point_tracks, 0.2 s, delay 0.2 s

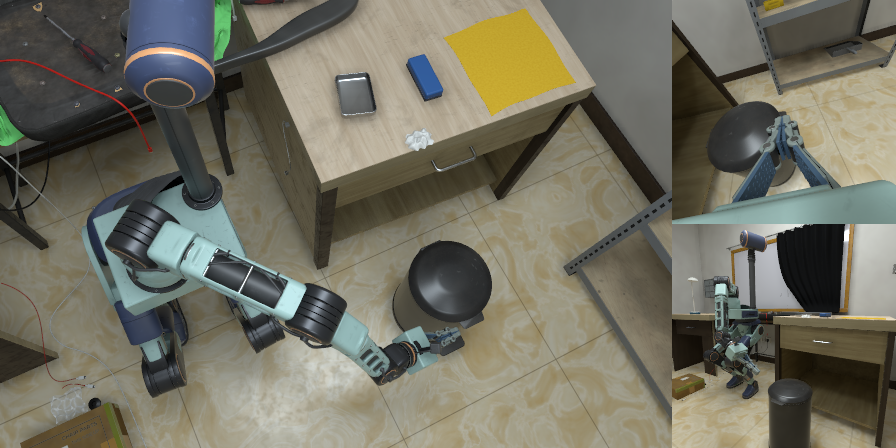R 304 289 1530, 73 -14 67, 44 84 -31, 0. Camera 2010, 5 -36 -93
0: (422.2, 345.7, 1.449)
1: (449.1, 329.6, 1.533)
2: (453.0, 336.5, 1.527)

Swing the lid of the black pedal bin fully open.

0: (419.2, 348.3, 1.487)
1: (445.7, 332.5, 1.570)
2: (449.4, 339.2, 1.564)
